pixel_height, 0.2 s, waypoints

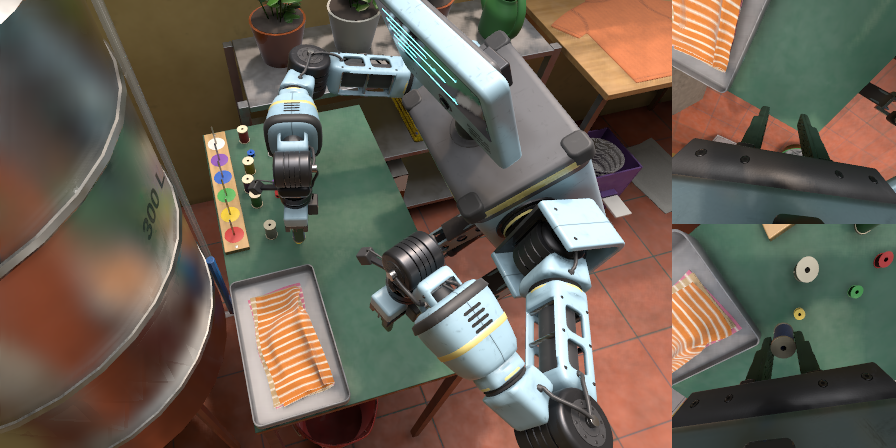R -80 886 592, 0 100 0, -3 0 100, 29. L 118 819 351, 0 100 0, 80 0 60, 40. Base. Camera 983, 0 82 57, 100 0 0

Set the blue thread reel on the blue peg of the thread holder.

R288214115500500500497 L397316164 B500500500
